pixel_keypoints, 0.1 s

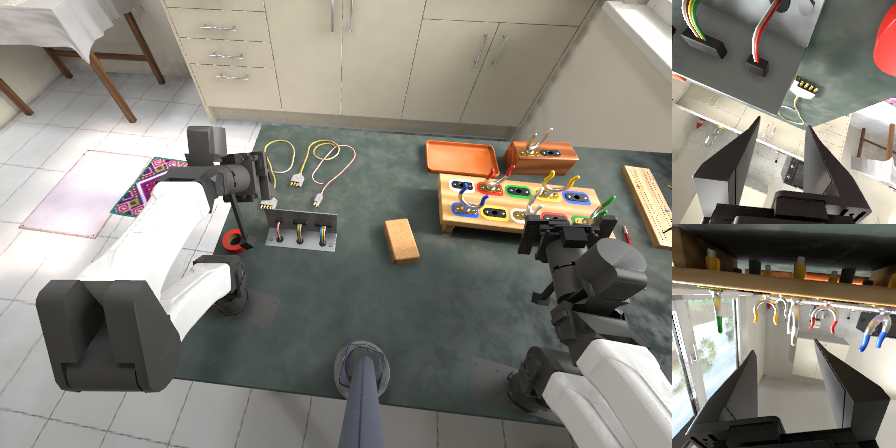R 432 9 602, 28 -72 64, -93 -2 38, 75. L -175 -69 708, 26 -21 94, -96 2 27, 59. Camera 1393, 0 -56 -83

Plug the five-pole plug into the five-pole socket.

L400453517412454516442454523
